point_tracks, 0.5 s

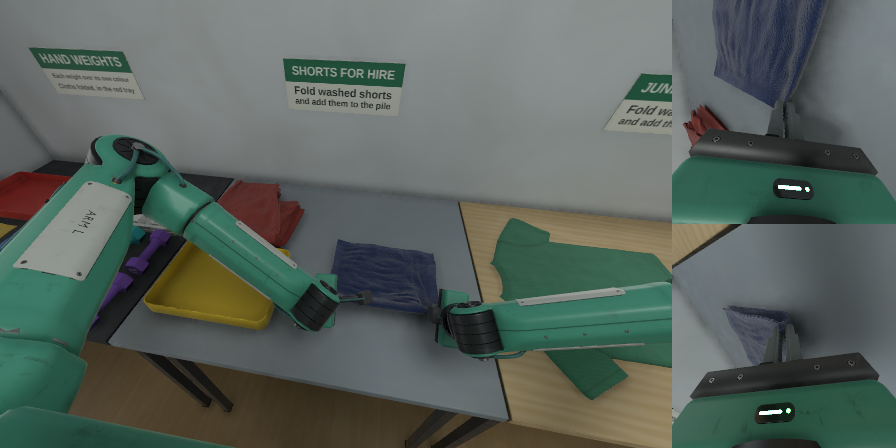R 246 212 669, 5 17 98, -16 97 -16, 7. L -11 185 702, 13 18 97, -8 98 -17, 4. Base. Head 9 43. Camera 1452, 0 -73 -69
0: (454.7, 318.7, 0.551)
1: (436.6, 304.7, 0.671)
2: (435.5, 316.0, 0.667)
10: (322.3, 299.4, 0.586)
11: (330.2, 300.1, 0.700)
12: (331.0, 290.3, 0.705)
base: (0.000, 0.000, 0.000)
head: (0.149, 0.753)

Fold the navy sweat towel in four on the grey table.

0: (454.5, 328.8, 0.547)
1: (436.5, 312.0, 0.667)
2: (435.4, 323.7, 0.663)
10: (320.8, 309.0, 0.581)
11: (329.3, 306.5, 0.697)
12: (329.9, 297.8, 0.700)
